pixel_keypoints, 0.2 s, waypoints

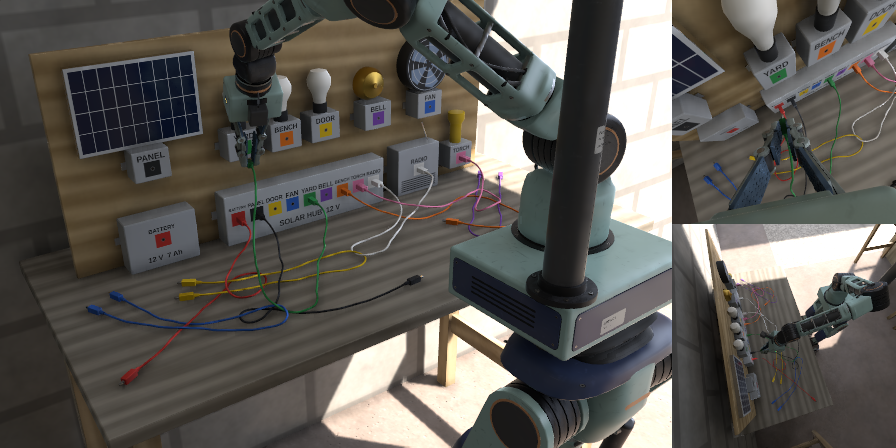R -169 -134 1350, -14 60 79, 95 -16 29, 11. Base. Camera 684, -3 -90 -43

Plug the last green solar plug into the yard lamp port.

R425299500413370499423368499 B500500500
